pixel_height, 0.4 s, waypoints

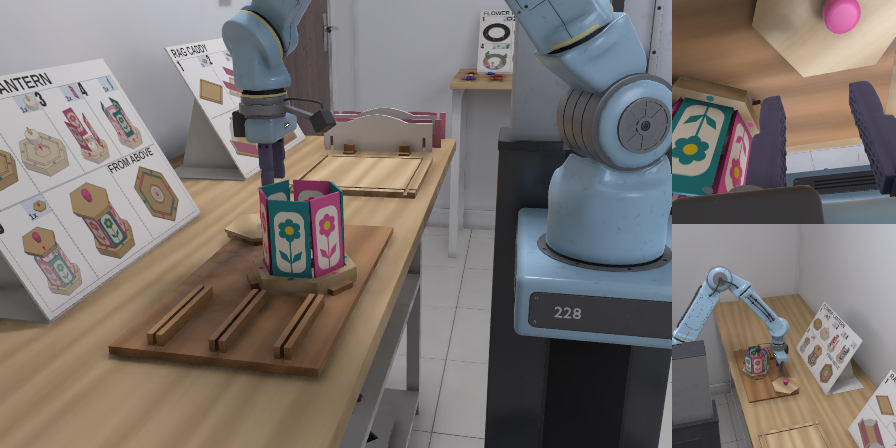R -102 244 941, 0 100 0, 25 0 97, 37. Camera 356, -1 32 95, 100 3 0

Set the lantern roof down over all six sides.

R268195075500501500500
